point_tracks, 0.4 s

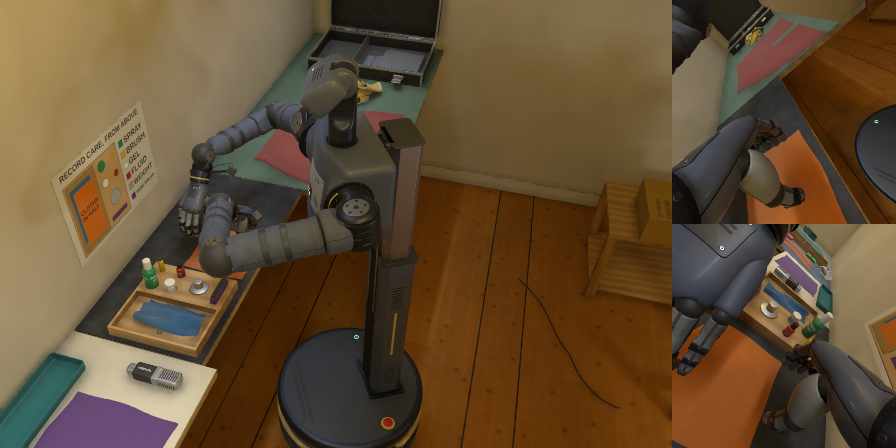R -425 4 1916, -1 77 64, -29 61 -74, 72, tips 15 4 124, 21 90 125, 4 91 125, -13 91 122, -27 93 108. L -277 36 1884, -1 76 65, -29 62 -73, 72, tips 15 -4 124, 21 -90 126, 4 -91 125, -12 -91 122, -28 -92 108. Base. Camera 1343, 1 -76 -65
0: (194.8, 193.7, 1.839)
1: (206.6, 215.3, 1.950)
2: (193.4, 233.3, 1.882)
3: (0.015, 0.004, 0.124)
4: (0.021, 0.090, 0.125)
5: (0.004, 0.091, 0.125)
6: (-0.013, 0.091, 0.122)
7: (-0.027, 0.093, 0.108)
10: (241.8, 204.5, 1.806)
11: (239.4, 244.3, 1.850)
12: (251.1, 225.4, 1.917)
13: (0.015, -0.004, 0.124)
14: (0.021, -0.090, 0.126)
15: (0.004, -0.091, 0.125)
16: (-0.012, -0.091, 0.122)
17: (-0.028, -0.092, 0.108)
base: (0.000, 0.000, 0.000)

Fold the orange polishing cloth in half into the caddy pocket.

0: (195.9, 203.0, 1.860)
1: (207.6, 223.9, 1.971)
2: (194.3, 241.8, 1.903)
3: (0.015, 0.003, 0.124)
5: (0.004, 0.090, 0.125)
10: (242.7, 213.1, 1.827)
11: (240.0, 252.3, 1.871)
12: (252.0, 233.3, 1.938)
13: (0.015, -0.003, 0.124)
16: (-0.012, -0.092, 0.122)
